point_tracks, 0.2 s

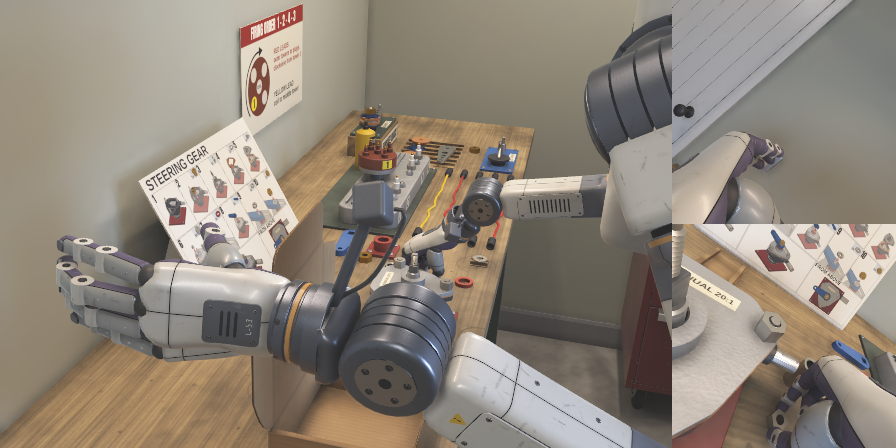R 161 124 1522, -2 92 39, -88 -20 44, 6, tips 15 31 124, 16 60 125, 6 44 68, -10 40 61, -21 40 55. L -151 16 632, -58 -36 73, 81 -13 57, 96, tips 15 12 123, 21 -106 124, 4 -106 125, -13 -107 122, -28 -104 102. Base. Camera 725, 2 -92 -39
0: (422.9, 230.1, 1.475)
1: (425.4, 289.3, 1.516)
2: (413.0, 286.1, 1.527)
3: (0.015, 0.031, 0.124)
4: (0.016, 0.060, 0.125)
5: (0.006, 0.044, 0.068)
6: (-0.010, 0.040, 0.061)
7: (-0.021, 0.040, 0.055)
10: (214.7, 309.3, 0.544)
11: (209.7, 232.8, 0.665)
12: (70.9, 253.6, 0.598)
13: (0.015, 0.012, 0.123)
14: (0.021, -0.106, 0.124)
15: (0.004, -0.106, 0.125)
16: (-0.013, -0.107, 0.122)
17: (-0.028, -0.104, 0.102)
base: (0.000, 0.000, 0.000)

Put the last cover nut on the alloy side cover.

0: (422.9, 230.0, 1.475)
1: (424.0, 288.9, 1.517)
2: (414.3, 286.4, 1.526)
3: (0.016, 0.046, 0.120)
4: (0.018, 0.046, 0.120)
5: (0.006, 0.044, 0.065)
6: (-0.010, 0.041, 0.057)
7: (-0.021, 0.041, 0.053)
